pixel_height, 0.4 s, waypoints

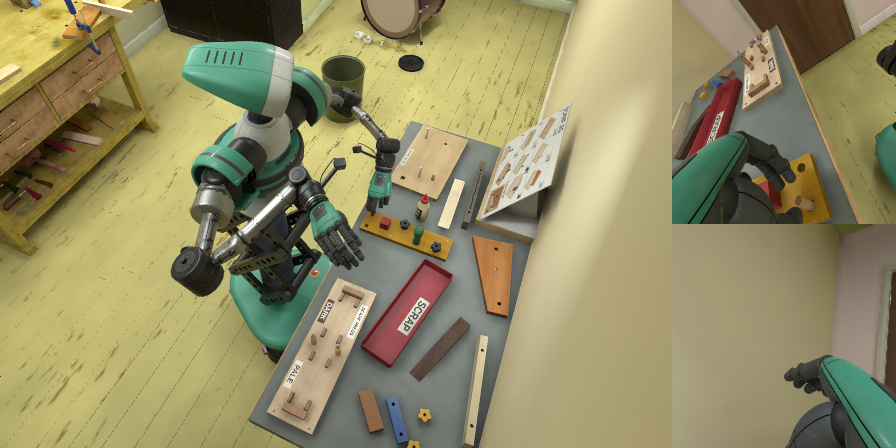R 52 894 585, 65 57 -50, -5 -63 -78, 96, tips 15 -12 123, 21 106 124, 4 106 125, -13 107 122, -28 104 102. L 135 1298 1040, 0 100 0, 25 0 97, 24, tips 15 -27 124, 24 -66 126, 6 -67 125, -10 -40 66, -22 -39 59. Base. Camera 1375, 0 81 59, 100 0 0

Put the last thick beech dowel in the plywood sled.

R357249481r500500500 L372209045500500500501i500499500m500499500r500500500l500500500 B500500500
